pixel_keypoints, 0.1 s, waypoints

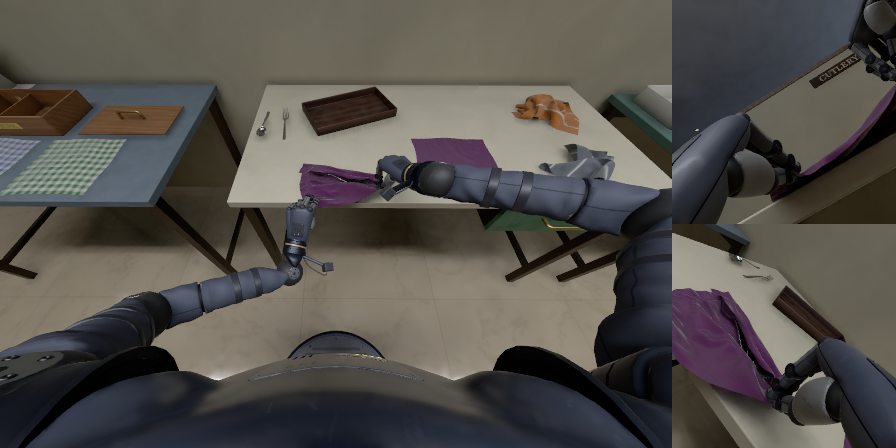R 132 -120 666, -12 30 95, -40 -89 23, 0, tips 14 42 125, 25 45 124, 7 52 126, -10 43 56, -22 42 51. L -68 -68 688, 19 -64 74, -6 75 66, 0, tips 14 -42 125, 25 -48 125, 6 -51 127, -10 -42 56, -22 -42 51. Base. Head 0 57. Camera 1403, 0 -54 -84

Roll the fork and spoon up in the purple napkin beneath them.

R560406488545443492542434491t505529486i494490495m497483491r500499501l501499501 L463476445476458474477449480t504467484i494515494m499518490r499498499l501501500 B500500500 E502499
